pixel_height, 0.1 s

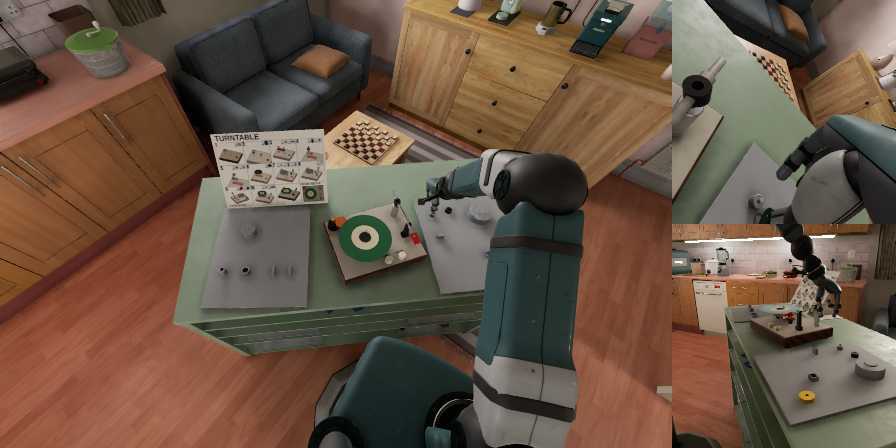R 326 772 564, 15 99 -8, -2 8 100, 20, tips 15 22 124, 16 71 125, 6 43 74. Base. Head 32 58. Camera 903, 0 85 53, 100 0 0

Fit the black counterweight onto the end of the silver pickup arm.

R433203128507487489501t500500500i500500500m500500500 E501500
